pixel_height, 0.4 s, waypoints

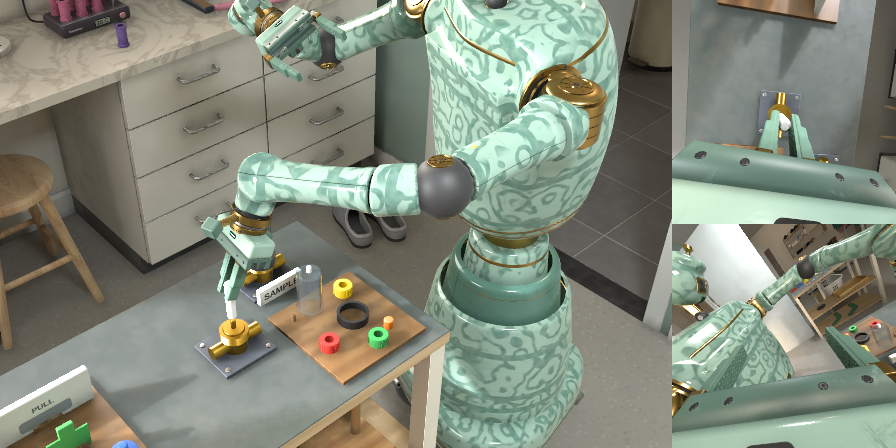R -39 778 1531, 67 7 -74, -70 40 -59, 110. L -187 998 1114, -31 93 -22, -57 0 82, 14. Camera 1141, 0 61 79, 100 1 0

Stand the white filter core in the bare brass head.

R317053364 L228292136500500500486
